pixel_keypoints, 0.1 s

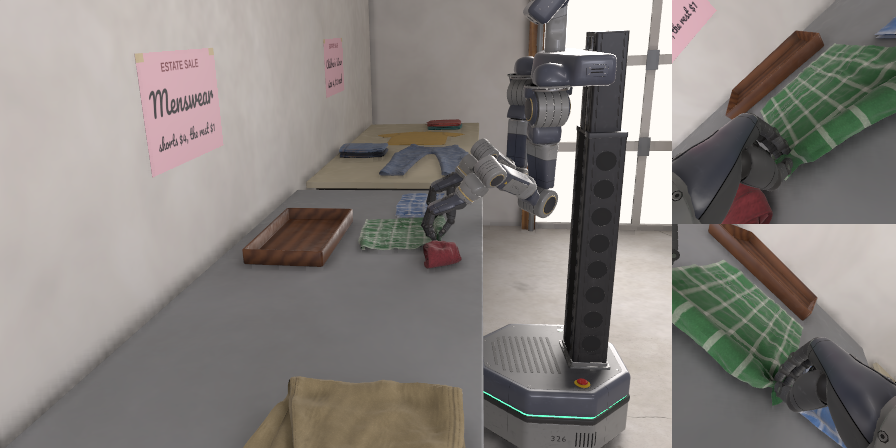R 332 -36 1949, -9 95 31, -99 -11 5, 0, tips 16 43 122, 21 56 125, 5 54 124, -12 51 122, -27 53 109. L 291 31 1734, -9 94 33, 97 16 -20, 0, tips 15 -43 121, 20 -56 124, 4 -59 124, -13 -55 122, -28 -58 109. Base. Camera 1357, -5 -95 -30

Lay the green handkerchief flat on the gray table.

R607429500604483500598482500t501506498i500495499m500500500r500500500l500500500 L606456500605517500595515501t501497499i500503499m500500500r500500500l500500500 B500500500
